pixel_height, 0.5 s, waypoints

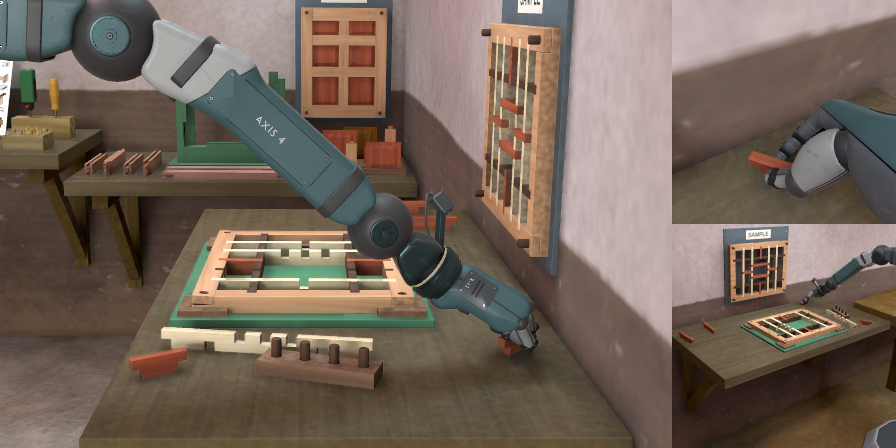R 226 394 1100, 40 71 59, 74 14 -66, 3, tips 15 32 125, 16 57 126, 7 43 74. Base. Camera 413, 0 22 97, 100 -1 0

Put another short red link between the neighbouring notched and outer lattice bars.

R505311051500500500497t501514496i502486494m500500495 B500500500
